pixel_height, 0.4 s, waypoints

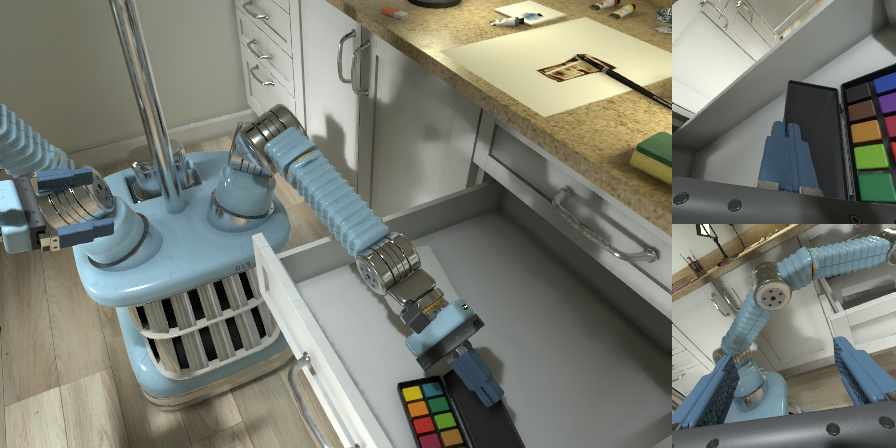R -360 492 618, 80 21 56, 50 25 -83, 94. L 203 642 392, 58 39 -71, -66 73 -14, 2. Camera 710, 0 66 75, 100 1 0

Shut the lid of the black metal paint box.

R093201217500500500500 L488392070501500495498
